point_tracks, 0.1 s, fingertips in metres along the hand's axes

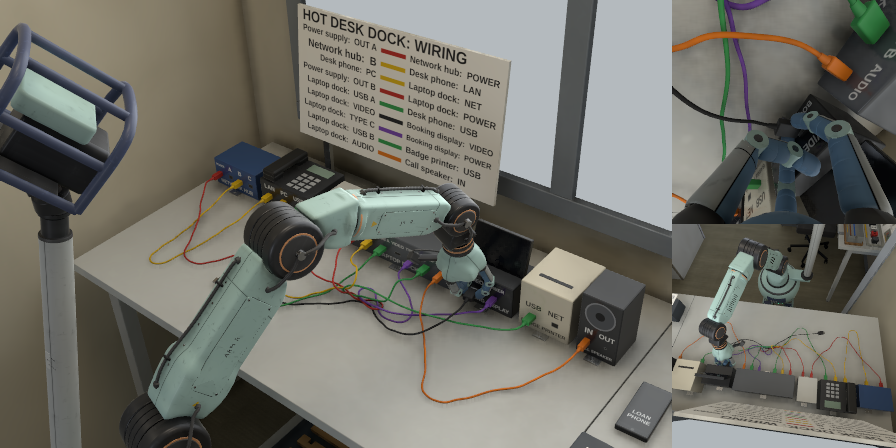R 261 141 1735, 20 66 72, 63 -65 43, 30, tips 0 28 102, 12 11 146, -19 17 149. Base. Camera 1179, -7 -81 -58
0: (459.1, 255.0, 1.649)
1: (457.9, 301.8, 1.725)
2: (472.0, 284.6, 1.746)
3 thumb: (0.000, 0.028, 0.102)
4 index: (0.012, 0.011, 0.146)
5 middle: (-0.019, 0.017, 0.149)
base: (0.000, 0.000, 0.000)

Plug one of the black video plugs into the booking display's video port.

0: (460.1, 255.1, 1.649)
1: (461.1, 298.9, 1.729)
2: (470.6, 286.5, 1.744)
3 thumb: (0.000, 0.028, 0.103)
4 index: (-0.008, 0.013, 0.137)
5 middle: (0.003, 0.015, 0.140)
